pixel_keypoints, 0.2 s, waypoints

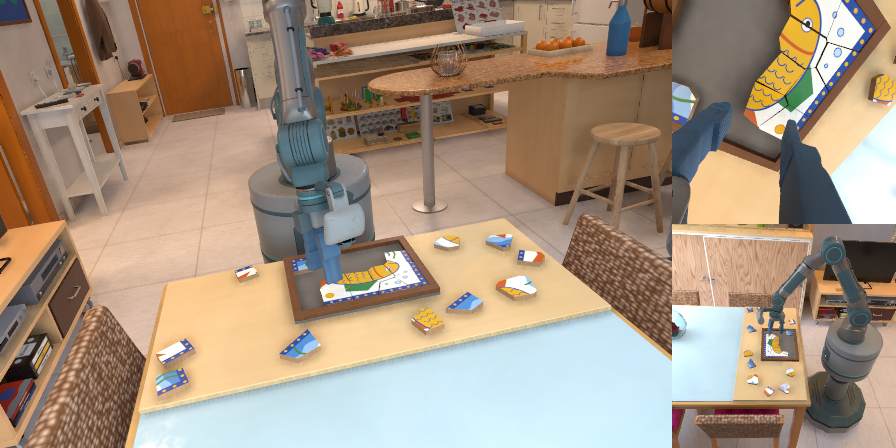R -7 95 915, 20 94 28, 45 16 -88, 62. Base. Camera 1295, -11 -89 -43

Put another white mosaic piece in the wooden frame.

R453496478457581477486590490 B500500501
